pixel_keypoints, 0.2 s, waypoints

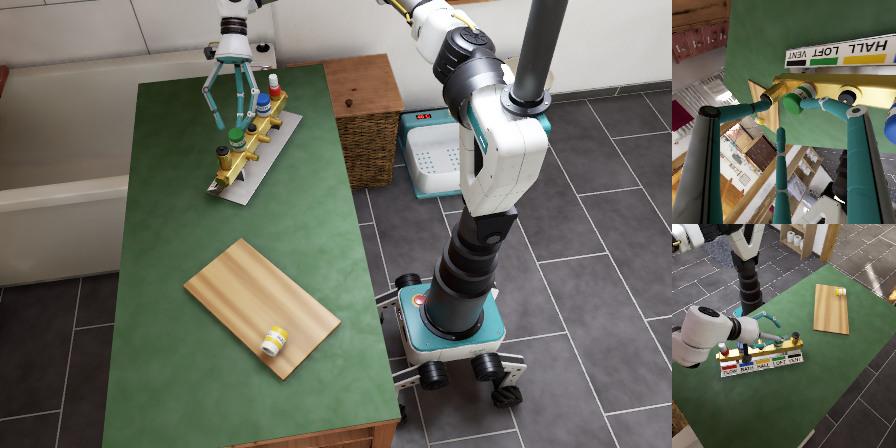R -237 -231 1243, -2 99 15, 88 -6 46, 51, tips 0 -30 199, 30 17 199, -28 10 199. Base. Camera 1891, -1 -59 -81

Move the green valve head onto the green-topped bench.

R402285452387365451413368455t500500500i494496499m500500500 B500500500
